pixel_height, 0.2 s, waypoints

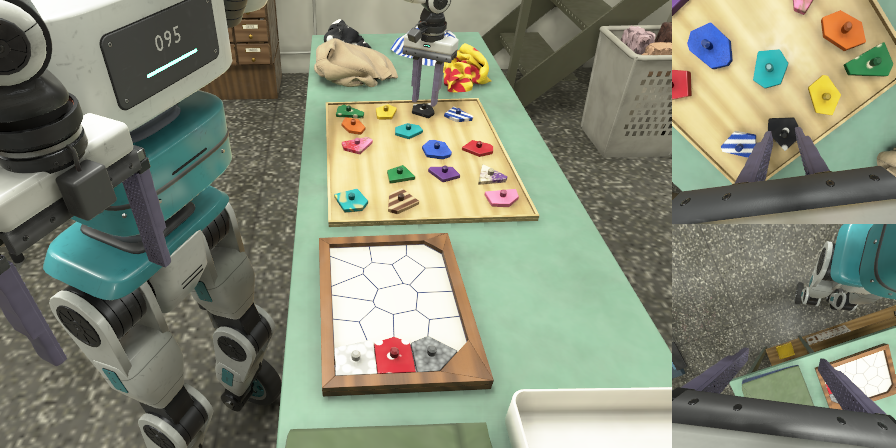R -229 377 347, 0 100 0, 46 0 89, 128. L 227 639 1293, 0 100 0, -87 0 50, 42. Base. Camera 687, -1 64 77, 100 2 0

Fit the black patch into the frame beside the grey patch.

R108296310 L423102035500500500488 B500500500
